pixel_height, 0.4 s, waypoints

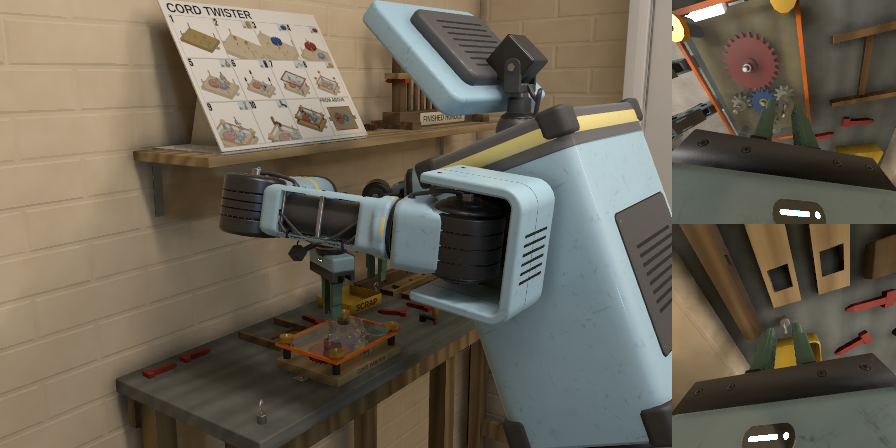R 97 482 1662, 0 100 0, 74 0 -68, 23. L -13 451 1306, 0 100 0, -45 0 90, 23. Base. Camera 540, 0 21 98, 100 1 0

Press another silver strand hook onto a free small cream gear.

R375285030500513500477 L323297126500524500500 B500500500
